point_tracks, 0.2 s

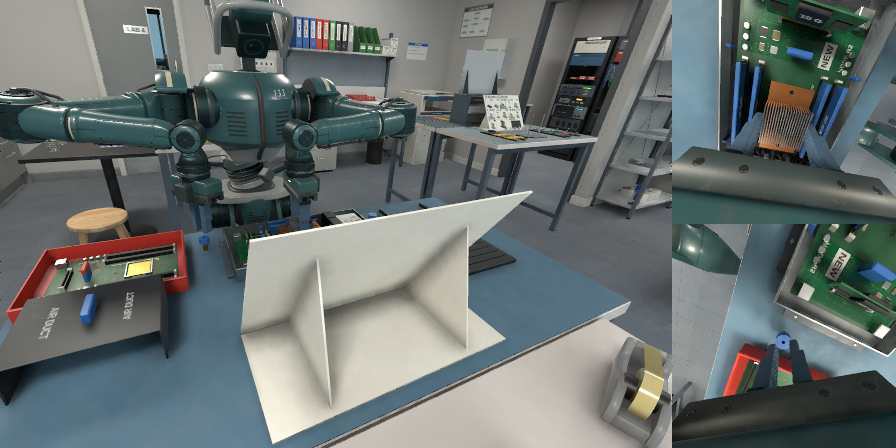R -315 5 753, -5 89 44, 89 24 -38, 17. L -90 -7 788, -5 89 45, -43 -42 80, 56. Base. Camera 419, 5 -89 -44
0: (194.3, 176.4, 0.699)
1: (196.0, 223.2, 0.760)
2: (207.5, 227.0, 0.746)
10: (298.6, 173.5, 0.735)
11: (293.7, 214.1, 0.819)
12: (304.1, 226.8, 0.758)
base: (0.000, 0.000, 0.000)

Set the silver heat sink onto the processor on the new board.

0: (194.1, 179.6, 0.703)
1: (195.7, 226.1, 0.763)
2: (207.3, 229.8, 0.750)
10: (298.8, 172.9, 0.735)
11: (294.3, 214.2, 0.815)
12: (303.6, 225.5, 0.761)
